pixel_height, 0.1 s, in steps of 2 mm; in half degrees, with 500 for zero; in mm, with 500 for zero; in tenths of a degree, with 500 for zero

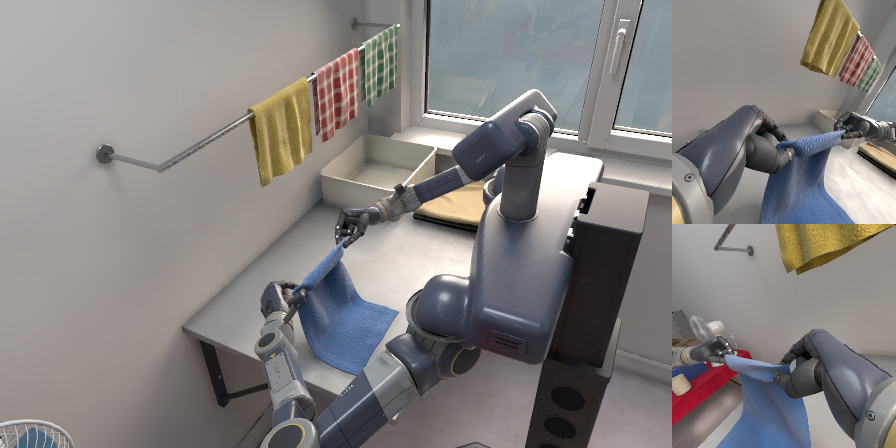R -40 839 1155, -43 43 -79, -89 -32 31, 0, tips 17 37 123, 17 56 125, 7 45 63, -10 43 56, -22 42 51. L -147 839 973, 48 44 76, 71 32 -63, 0, tips 17 -38 123, 16 -56 125, 7 -45 63, -10 -43 56, -22 -42 51. Base. Camera 1808, -4 56 83, 100 7 0

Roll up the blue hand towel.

R345233500494491509501t502532484i506468482m500500501r500500500l501499500 L301281500511509499500t503468484i507532482m500500500r500500500l501501501 B500500500
